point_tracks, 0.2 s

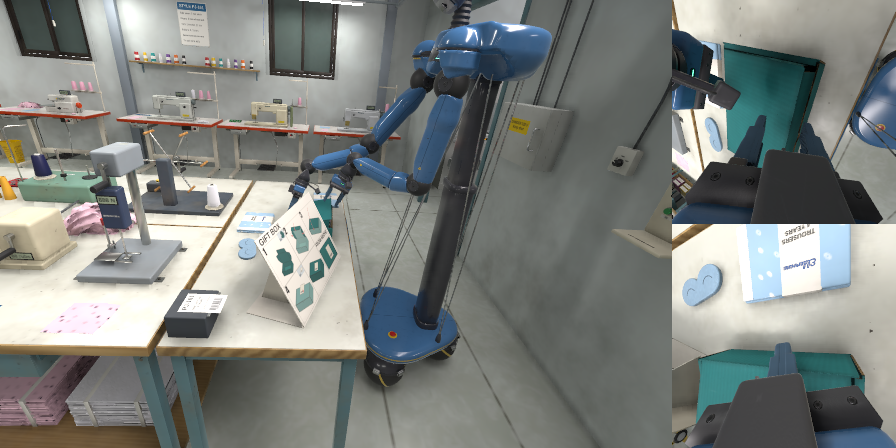R -218 -69 1490, -38 93 5, -16 -12 98, 0. L -24 -109 1467, -48 79 38, 87 43 23, 50. Base. Camera 1487, 7 -90 -44
0: (299.2, 185.7, 1.484)
1: (290.0, 208.9, 1.480)
2: (290.0, 208.7, 1.500)
10: (342.5, 178.9, 1.421)
11: (336.4, 203.4, 1.475)
12: (323.6, 196.9, 1.459)
base: (0.000, 0.000, 0.000)

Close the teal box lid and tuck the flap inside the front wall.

0: (299.1, 185.8, 1.484)
1: (290.0, 209.1, 1.480)
2: (289.9, 208.8, 1.500)
10: (342.3, 178.9, 1.421)
11: (336.3, 203.4, 1.475)
12: (323.4, 196.9, 1.459)
